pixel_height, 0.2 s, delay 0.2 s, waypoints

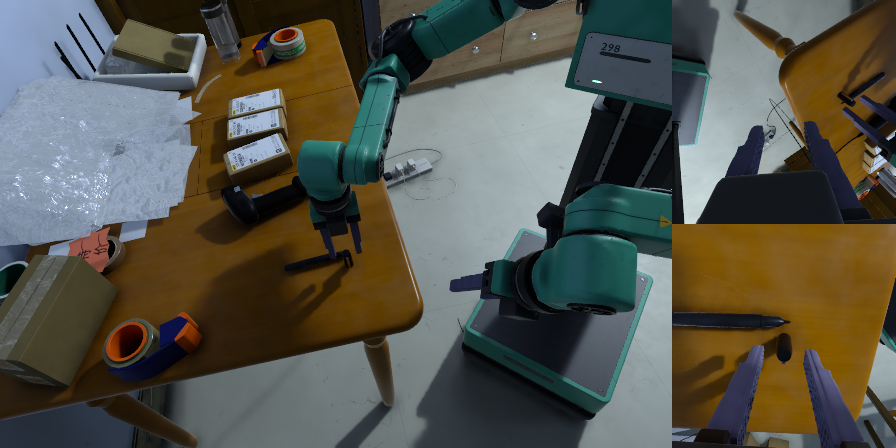R -96 675 478, 0 100 0, 99 0 13, 38. L 104 583 320, -35 83 44, -90 -43 10, 38. Camera 729, -13 77 62, 99 17 0

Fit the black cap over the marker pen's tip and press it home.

R346253038500500500500 L472288146
